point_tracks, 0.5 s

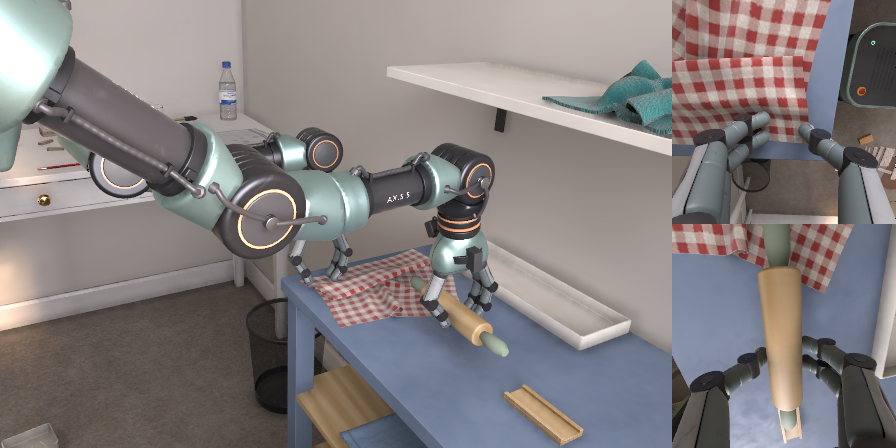R 186 137 899, 9 88 47, 90 -28 34, 31, tips 0 -24 145, 12 24 146, -12 24 146. L -28 93 1089, 1 94 34, -88 17 -44, 31, tips 0 25 145, 12 -23 147, -12 -24 146. Base. Camera 529, 3 -92 -39
0: (457.7, 245.2, 0.842)
1: (443.0, 318.2, 0.890)
2: (470.9, 307.2, 0.908)
3: (0.000, -0.024, 0.145)
4: (0.012, 0.024, 0.146)
5: (-0.012, 0.024, 0.146)
10: (318.3, 211.9, 1.048)
11: (307.1, 276.2, 1.078)
12: (331.8, 270.4, 1.100)
13: (0.000, 0.025, 0.145)
14: (0.012, -0.023, 0.147)
15: (-0.012, -0.024, 0.146)
base: (0.000, 0.000, 0.000)

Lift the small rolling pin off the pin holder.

0: (458.0, 245.0, 0.843)
1: (447.3, 316.2, 0.894)
2: (467.2, 308.4, 0.907)
3: (0.000, -0.002, 0.136)
4: (0.012, 0.005, 0.140)
5: (-0.012, 0.005, 0.140)
10: (318.3, 212.7, 1.049)
11: (306.8, 277.0, 1.078)
12: (332.0, 271.2, 1.101)
13: (0.000, 0.024, 0.145)
14: (0.012, -0.024, 0.147)
15: (-0.012, -0.025, 0.147)
